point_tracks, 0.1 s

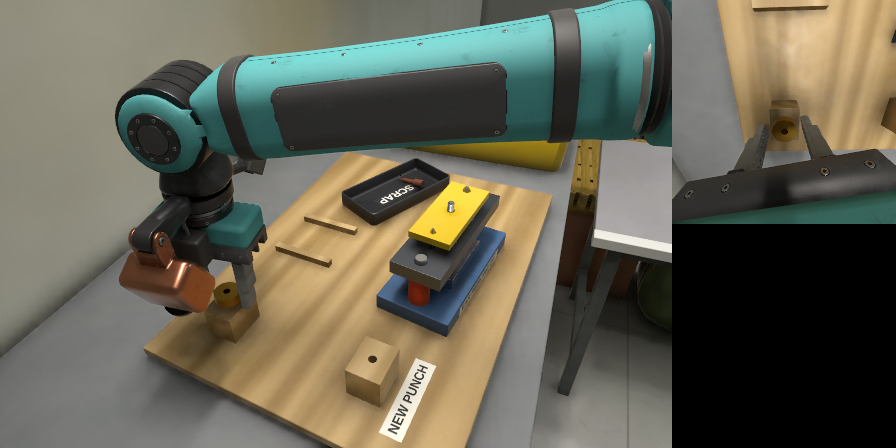R -130 81 580, 6 80 60, 95 13 -27, 46. Camera 480, -6 -80 -60
0: (202.8, 208.8, 0.507)
1: (201.1, 286.5, 0.589)
2: (250.7, 295.9, 0.571)

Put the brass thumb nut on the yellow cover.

0: (203.4, 209.7, 0.507)
1: (208.9, 288.7, 0.586)
2: (243.5, 295.3, 0.573)
